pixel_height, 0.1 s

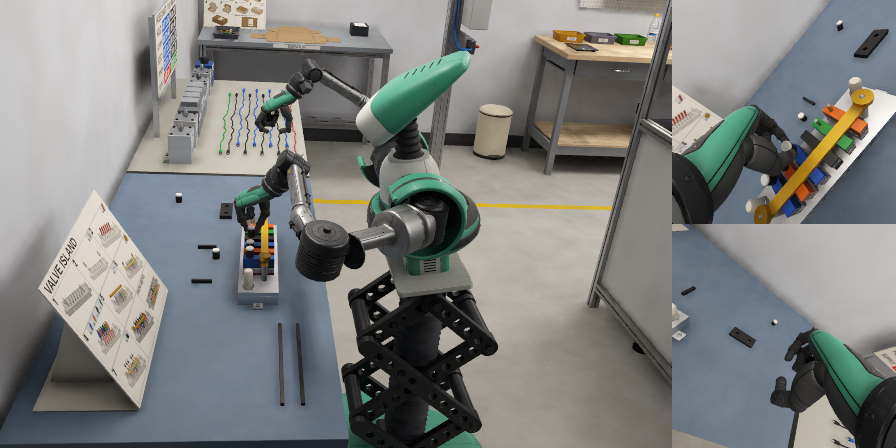R -143 673 1978, 0 100 -2, -100 0 -9, 16, tips 17 25 106, 17 68 108, 7 44 74, -10 40 66, -21 39 59. L -161 774 1544, -2 100 2, 97 2 -25, 4, tips 18 -33 124, 16 -59 125, 7 -45 62, -10 -43 56, -22 -41 51. Base. Camera 897, 3 44 90, 100 -7 0

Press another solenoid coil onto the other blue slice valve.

R273134224500500500501t500500500m500500500r500500499l500500500 L250226124500500499496t503461480i508538477m500500500r500500500l500500500
